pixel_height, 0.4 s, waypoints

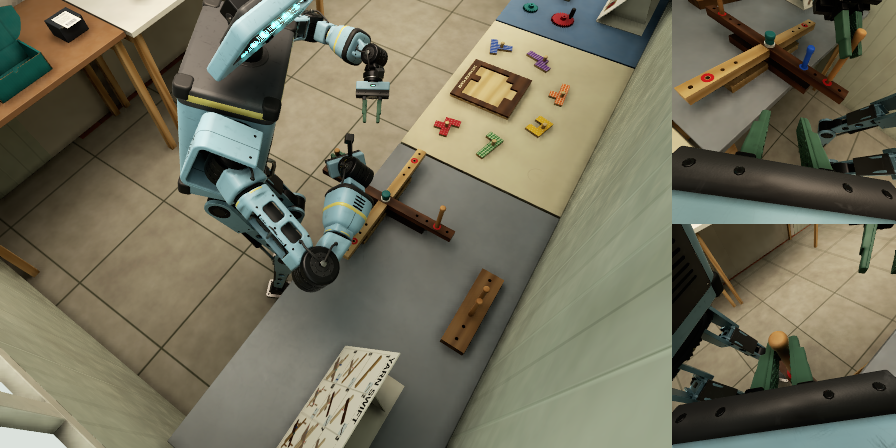R -36 1088 887, -28 56 78, 94 0 34, 14. L 79 1097 1051, -7 55 -83, -100 0 8, 34. Base. Camera 1240, -3 86 50, 100 4 0

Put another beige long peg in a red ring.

R336157142500500499498 L370118143500500500500 B500500500
